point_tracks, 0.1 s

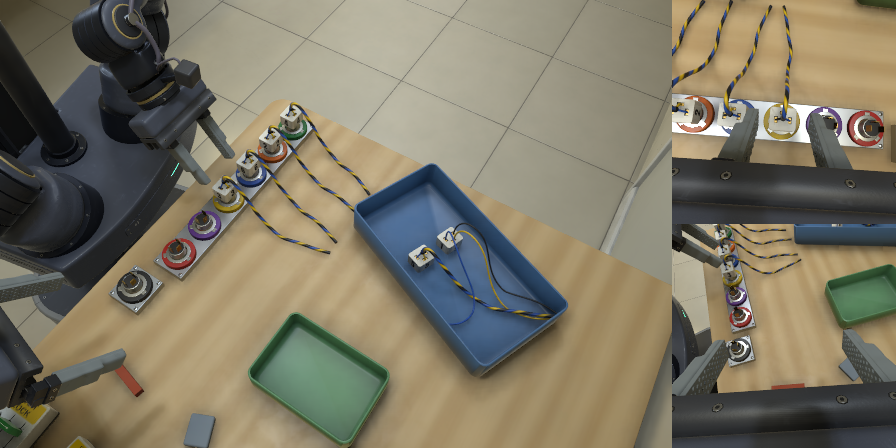R -269 101 568, 52 -11 85, 70 62 -36, 110. L -182 -90 808, 46 69 56, -54 72 -44, 47. Camera 741, 0 -53 -85
0: (-49.8, 355.6, 0.467)
1: (46.7, 279.2, 0.591)
2: (113.2, 363.5, 0.545)
10: (161.3, 96.6, 0.740)
11: (198.1, 178.0, 0.793)
12: (226.9, 147.8, 0.823)

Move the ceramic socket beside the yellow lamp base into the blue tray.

0: (-49.5, 355.4, 0.467)
1: (47.1, 279.2, 0.592)
2: (113.4, 363.5, 0.545)
10: (168.2, 113.4, 0.765)
11: (203.1, 191.4, 0.818)
12: (230.9, 161.6, 0.848)
